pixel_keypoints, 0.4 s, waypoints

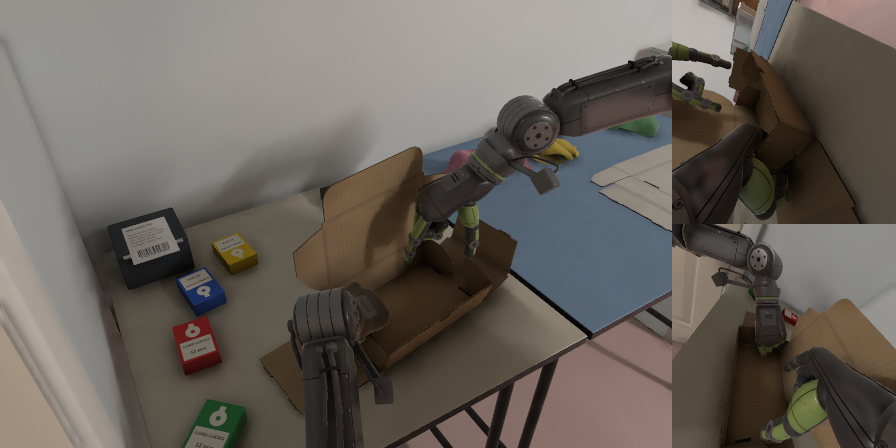R 156 43 786, -1 81 59, -99 9 -13, 56, tips 16 -2 125, 15 95 126, 6 44 74, -10 40 66, -21 39 60. L 20 177 801, -29 50 81, -76 40 -52, 0, tips 10 -33 108, 20 -46 105, 7 -46 61, -10 -43 53, -22 -42 50. Base. Camera 616, -3 -81 -59

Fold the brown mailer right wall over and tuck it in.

R658390545649497533608486534t500508500i500493500m500500499r500500499l500500499 L536638517506689512518677515t509478486i503512491m500501502r500500503l501501501 B500500500
